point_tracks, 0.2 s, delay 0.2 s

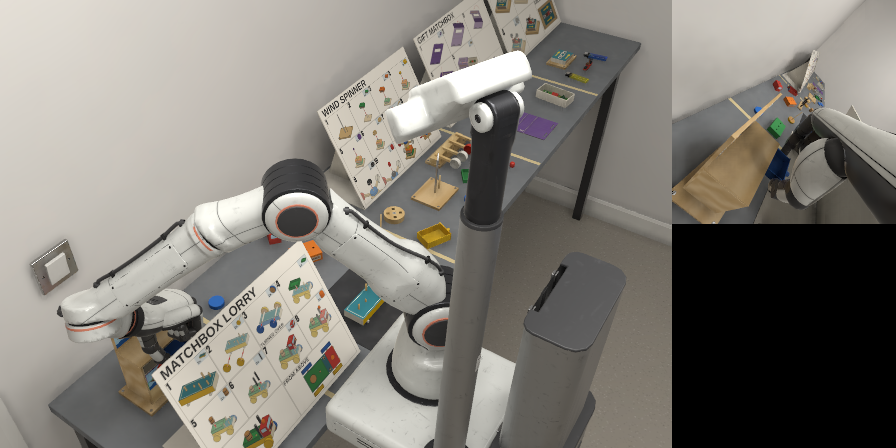R -317 249 1468, 18 73 66, 48 -65 59, 29, tips 20 32 177, 21 102 178, 9 64 91, -15 61 80, -31 59 73. Base. Camera 1279, -2 -75 -66
0: (158.7, 307.2, 1.389)
1: (171.1, 355.2, 1.454)
2: (186.0, 337.0, 1.483)
3: (0.020, 0.032, 0.177)
4: (0.021, 0.102, 0.178)
5: (0.009, 0.064, 0.091)
6: (-0.015, 0.061, 0.080)
7: (-0.031, 0.059, 0.073)
base: (0.000, 0.000, 0.000)

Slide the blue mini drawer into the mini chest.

0: (159.8, 304.5, 1.396)
1: (169.6, 356.5, 1.451)
2: (189.0, 335.9, 1.487)
3: (0.021, 0.024, 0.177)
4: (0.021, 0.109, 0.178)
5: (0.009, 0.063, 0.098)
6: (-0.015, 0.058, 0.084)
7: (-0.030, 0.057, 0.078)
